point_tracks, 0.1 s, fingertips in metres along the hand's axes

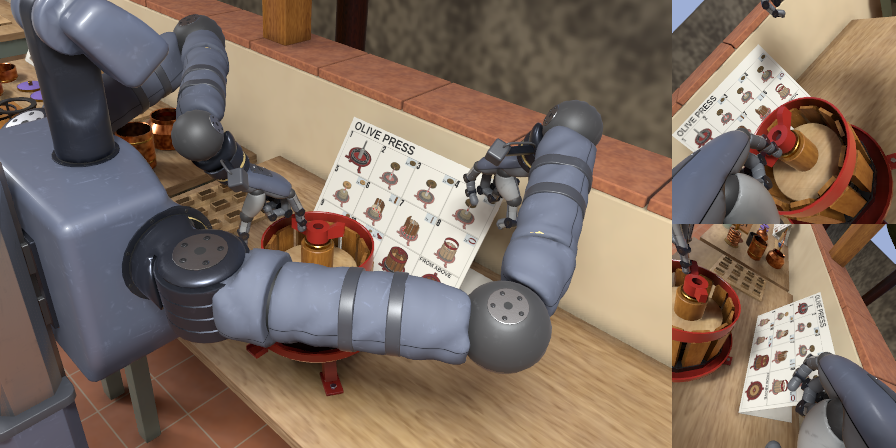R 242 -14 958, -4 83 56, -42 -52 74, 37, tips 15 11 113, 15 83 113, 6 44 74, -10 40 66, -21 39 60. L -107 16 997, -4 83 56, -87 26 -43, 64, tips 15 6 124, 16 -102 124, 6 -44 74, -10 -40 66, -21 -39 60. Base. Camera 833, 4 -83 -56
0: (500.5, 146.8, 0.891)
1: (496.8, 223.4, 0.937)
2: (475.1, 205.2, 0.979)
3 thumb: (0.015, 0.011, 0.113)
4 index: (0.015, 0.083, 0.113)
5 middle: (0.006, 0.044, 0.074)
6 ring: (-0.010, 0.040, 0.066)
7 little: (-0.021, 0.039, 0.060)
10: (269.3, 169.4, 0.929)
11: (247.9, 239.1, 0.979)
12: (293.6, 226.0, 1.015)
13 thumb: (0.015, 0.006, 0.124)
14 index: (0.016, -0.102, 0.124)
15 middle: (0.006, -0.044, 0.074)
16 ring: (-0.010, -0.040, 0.066)
17 little: (-0.021, -0.039, 0.060)
base: (0.000, 0.000, 0.000)

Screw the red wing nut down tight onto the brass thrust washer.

0: (500.2, 146.6, 0.892)
1: (496.5, 223.2, 0.937)
2: (474.8, 205.0, 0.980)
3 thumb: (0.014, 0.010, 0.113)
4 index: (0.015, 0.082, 0.113)
10: (279.5, 161.0, 0.954)
11: (259.3, 230.6, 1.000)
12: (299.9, 215.9, 1.042)
14 index: (0.015, -0.097, 0.126)
16 ring: (-0.010, -0.040, 0.065)
